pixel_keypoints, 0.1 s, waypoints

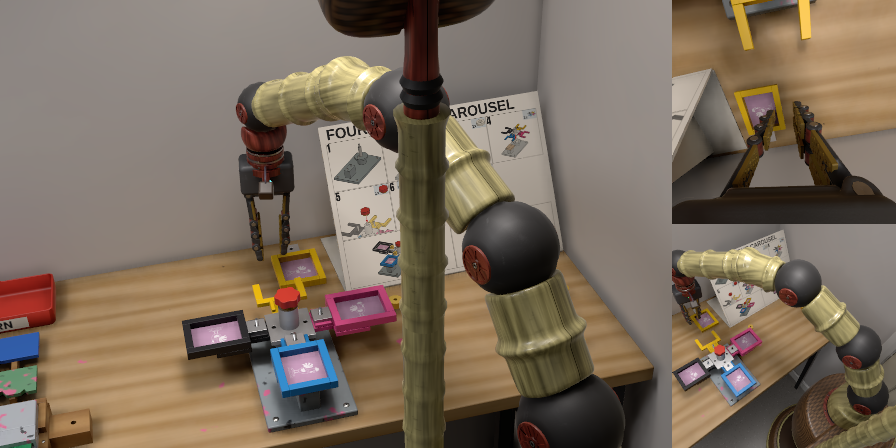R -117 36 1764, 2 82 57, -99 7 -8, 29. Camera 1059, -5 -84 -54

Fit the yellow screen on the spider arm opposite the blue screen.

R434457521452537519426544517
